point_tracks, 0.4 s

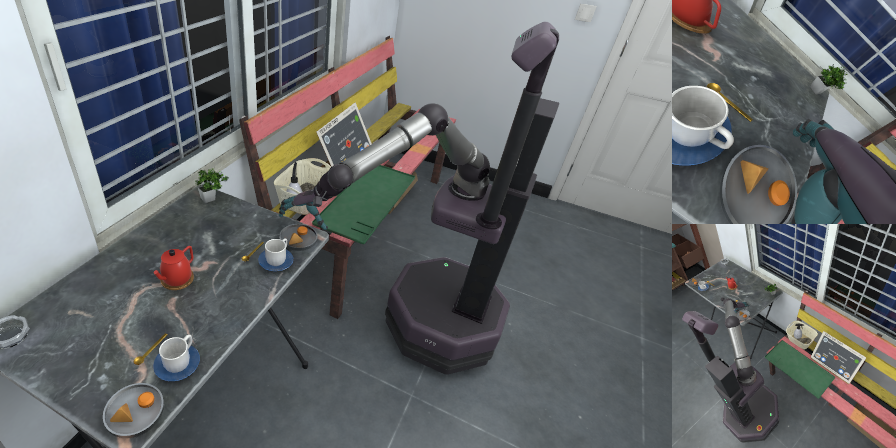R -111 -4 1538, -7 79 61, -92 -29 27, 96, tips 15 -33 110, 21 126 110, 4 127 111, -12 127 108, -30 122 87. Base. Camera 1771, 7 -78 -62
0: (302.7, 191.9, 1.464)
1: (317.7, 226.8, 1.522)
2: (286.3, 216.8, 1.553)
3: (0.015, -0.033, 0.110)
4: (0.021, 0.126, 0.110)
5: (0.004, 0.127, 0.111)
6: (-0.012, 0.127, 0.108)
7: (-0.030, 0.122, 0.087)
base: (0.000, 0.000, 0.000)

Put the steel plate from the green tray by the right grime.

0: (317.3, 170.6, 1.389)
1: (332.7, 208.0, 1.447)
2: (299.4, 198.0, 1.478)
4: (0.021, 0.127, 0.110)
7: (-0.029, 0.122, 0.087)
